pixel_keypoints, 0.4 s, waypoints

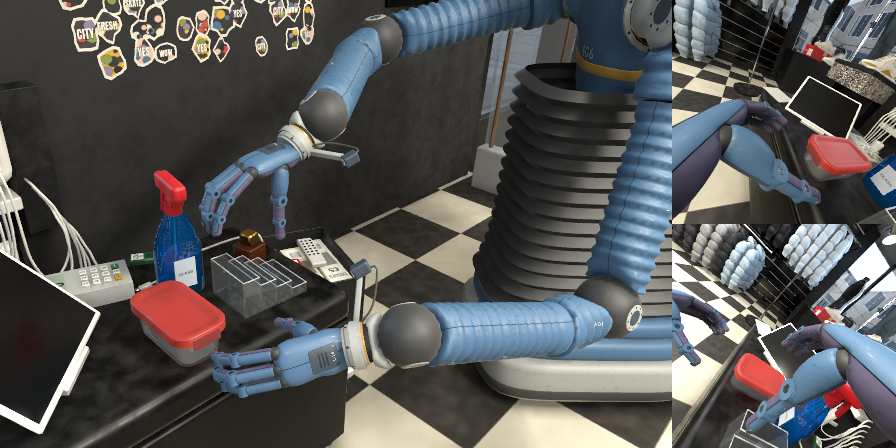R -140 10 918, -28 95 14, -69 -10 -72, 116, tips 15 -25 139, 23 108 143, 6 108 142, -11 109 137. L -124 172 828, -74 3 67, 63 -31 71, 108, tips 15 20 141, 23 -103 142, 6 -103 142, -10 -104 137. Camera 1045, 4 -89 -46

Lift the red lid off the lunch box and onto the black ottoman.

R420435483431548480364537473t500500501i500500500m500500500r500500500 L453717566417660544361725539t500500500m500500500r500500500
